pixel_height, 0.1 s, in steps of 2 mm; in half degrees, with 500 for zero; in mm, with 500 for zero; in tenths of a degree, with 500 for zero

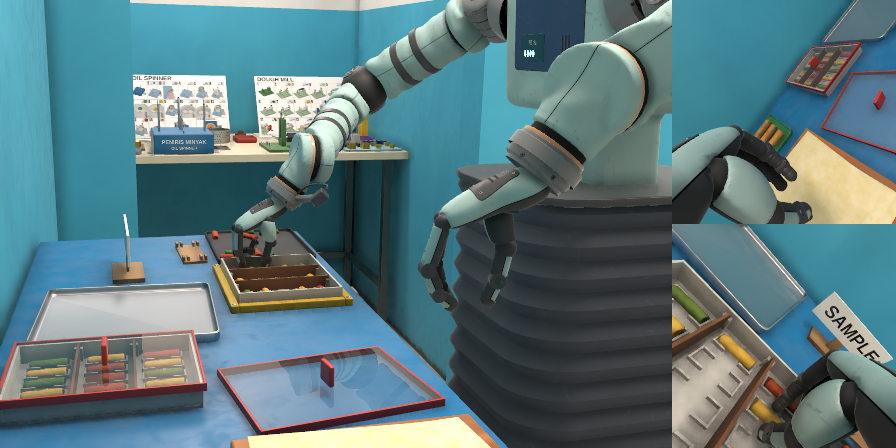R -128 347 1231, 0 100 0, -97 0 -23, 6, tips 13 25 105, 13 52 106, 6 37 61. L 118 203 646, 0 100 0, 100 0 9, 22, tips 13 -22 105, 17 -56 106, 3 -57 105. Base. Camera 1166, 0 22 98, 100 -2 0

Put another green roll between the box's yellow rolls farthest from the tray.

R252262413500500500503t500499500i499502500m500500500 L467292482500500500501t500500500i500500500m500500500 B500500500
